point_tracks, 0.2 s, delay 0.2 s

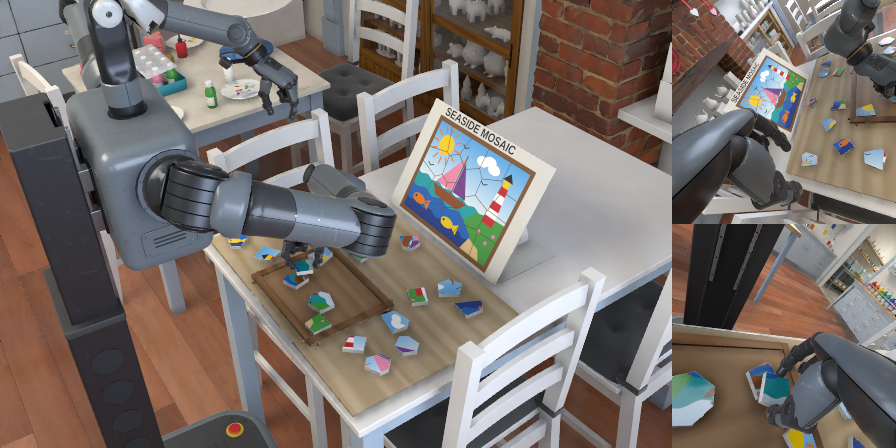R -75 88 1761, 5 81 59, -99 -5 15, 23, tips 17 18 123, 26 71 125, 6 44 66, -13 42 59. L -135 -281 1886, 5 80 59, -96 -13 26, 26, tips 17 -17 124, 26 -75 125, 6 -43 75, -13 -40 66. Base. Camera 1903, -6 -80 -59
0: (298.7, 219.2, 1.690)
1: (311.6, 261.7, 1.758)
2: (293.5, 260.5, 1.764)
3: (0.017, 0.018, 0.123)
4: (0.026, 0.071, 0.125)
5: (0.006, 0.044, 0.066)
6: (-0.013, 0.042, 0.059)
10: (276.2, 65.1, 1.815)
11: (272.2, 109.1, 1.892)
12: (289.5, 110.8, 1.881)
13: (0.017, -0.017, 0.124)
14: (0.026, -0.075, 0.125)
15: (0.006, -0.043, 0.075)
16: (-0.013, -0.040, 0.066)
base: (0.000, 0.000, 0.000)

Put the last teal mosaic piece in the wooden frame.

0: (284.4, 217.2, 1.714)
1: (294.9, 257.9, 1.786)
2: (283.0, 259.4, 1.783)
3: (0.018, 0.025, 0.123)
4: (0.026, 0.065, 0.123)
5: (0.006, 0.044, 0.067)
6: (-0.013, 0.041, 0.060)
10: (276.0, 65.1, 1.815)
11: (272.0, 109.1, 1.892)
12: (289.4, 110.8, 1.880)
15: (0.006, -0.043, 0.074)
